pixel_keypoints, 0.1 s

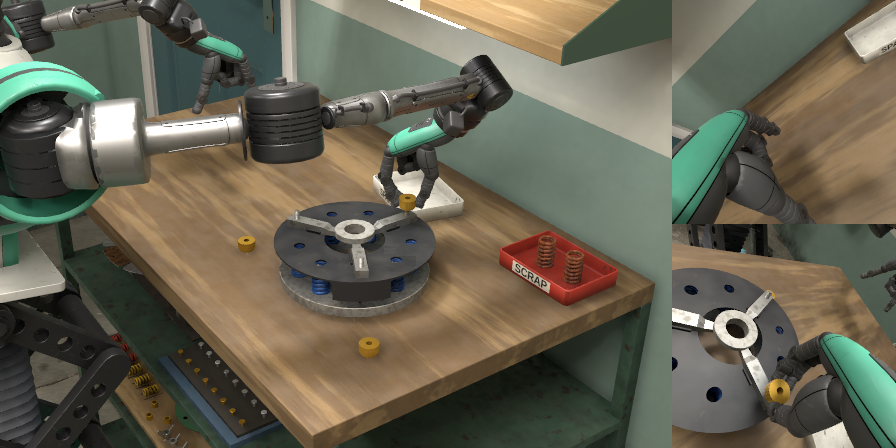R 111 -40 1496, 0 88 47, -93 -18 32, 18, tips 15 29 124, 24 63 125, 6 61 125, -10 43 56, -22 42 51. L -194 -220 1736, 1 88 48, -83 27 -48, 72, tips 16 13 123, 15 -106 124, 6 -43 74, -10 -40 66, -22 -39 59. Base. Camera 796, 0 -87 -48

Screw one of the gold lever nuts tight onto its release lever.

R572354502577463504563459500t502519494i497489497m500493497r500499500l500500500 L387218500367323499416307501t500500500i500500500m500500500r500500500l500500499 B500500500
